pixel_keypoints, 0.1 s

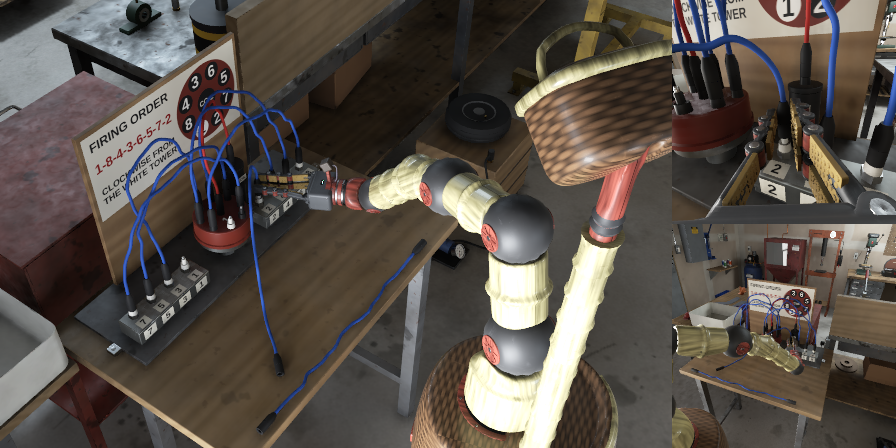R -177 -95 1984, -98 -10 20, 21 -69 69, 16. Base. Camera 1440, 0 -71 -70

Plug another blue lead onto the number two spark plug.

R475459507427458512430450506 B500500500
